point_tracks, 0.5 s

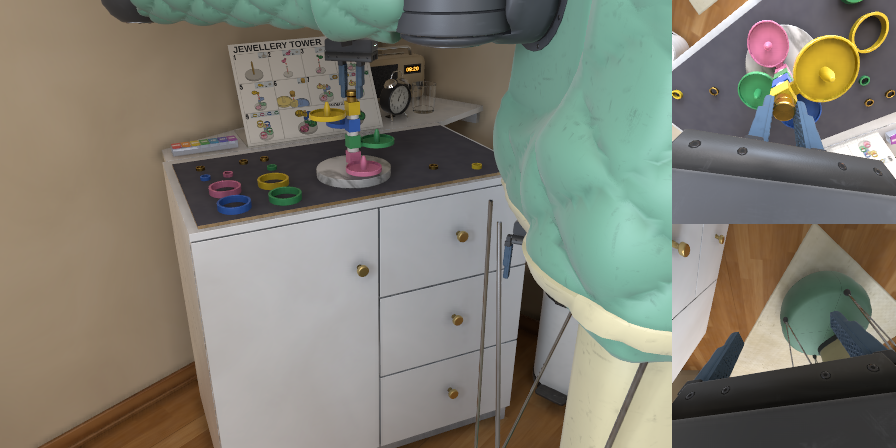R 428 115 1311, -4 96 28, 90 16 -42, 110. L 37 -302 1398, 3 91 42, -93 -13 35, 26. Camera 1329, -3 -91 -42
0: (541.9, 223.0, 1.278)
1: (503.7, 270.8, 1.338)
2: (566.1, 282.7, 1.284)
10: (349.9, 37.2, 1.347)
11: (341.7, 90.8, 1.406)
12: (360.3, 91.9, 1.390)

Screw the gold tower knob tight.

10: (349.9, 37.0, 1.347)
11: (339.1, 90.3, 1.410)
12: (363.2, 92.2, 1.385)
